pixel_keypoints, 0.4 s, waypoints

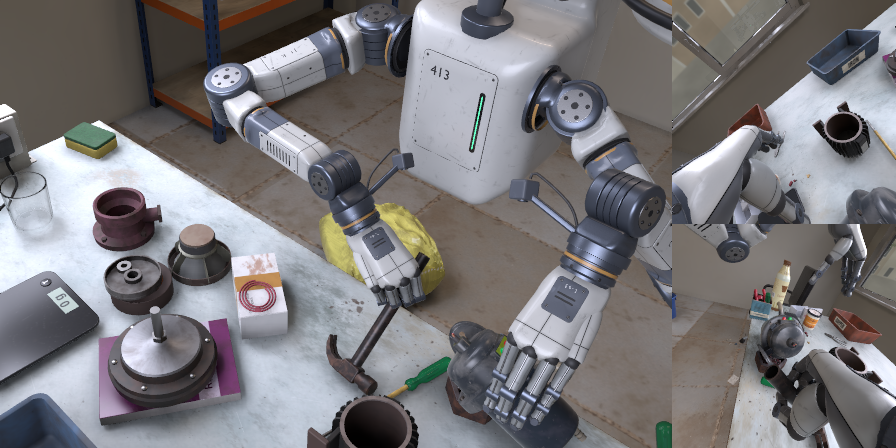R 112 111 1063, 28 69 66, 44 52 -73, 0, tips 21 41 108, 19 48 109, 6 45 64, -10 41 62, -21 40 56. L 210 169 790, -5 76 64, 64 -47 60, 96, tips 15 12 123, 21 -106 124, 4 -106 125, -13 -107 122, -28 -104 102. Camera 874, 5 -76 -64

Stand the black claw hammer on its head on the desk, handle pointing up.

R528522487564596476568607474t497510494i501496495m500498507r500500501l501499502 L709611500
